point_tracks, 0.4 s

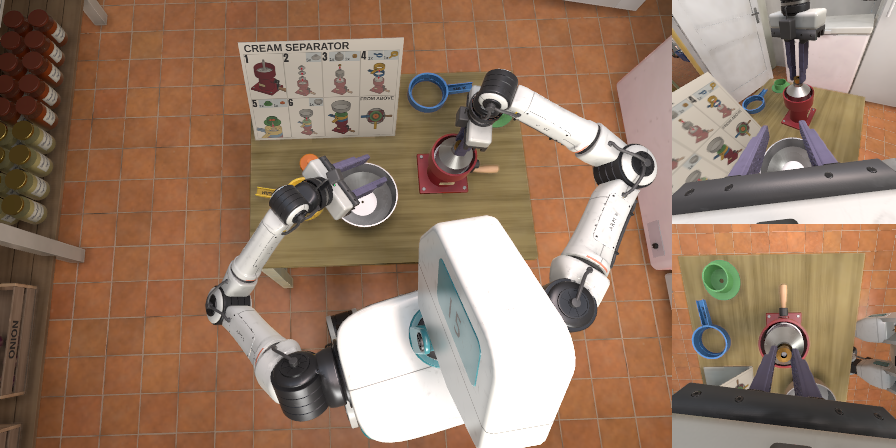R 305 -193 1102, 1 23 97, -13 97 -23, 26. L 83 -123 1047, 67 -33 66, 57 80 -19, 56. Base. Camera 1979, 0 -23 -97
0: (474.7, 122.0, 0.985)
1: (460.8, 135.2, 1.107)
2: (459.5, 152.7, 1.096)
10: (336.1, 184.2, 0.967)
11: (380.7, 182.8, 1.040)
12: (361.4, 157.4, 1.054)
base: (0.000, 0.000, 0.000)

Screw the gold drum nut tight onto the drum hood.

0: (474.7, 121.9, 0.985)
1: (461.5, 133.1, 1.108)
2: (458.8, 154.7, 1.095)
